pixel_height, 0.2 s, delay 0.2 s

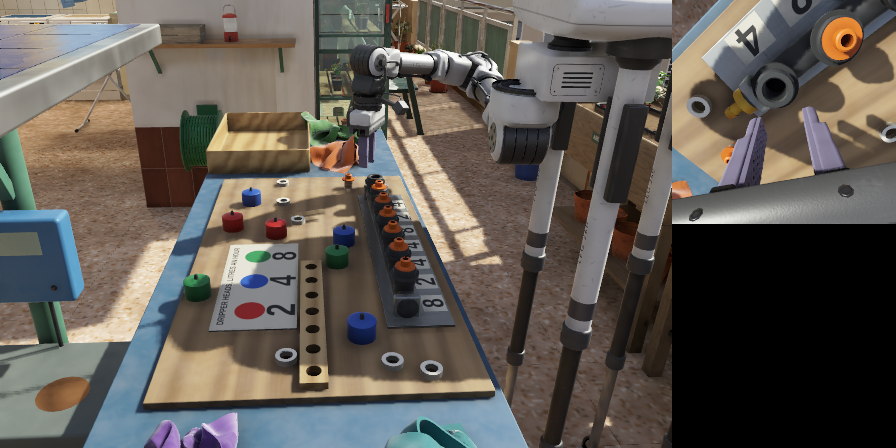R 71 419 1252, 0 100 -1, -38 -1 -93, 33. Base. Camera 548, 0 42 91, 100 0 0

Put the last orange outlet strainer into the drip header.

R351160094501500500500
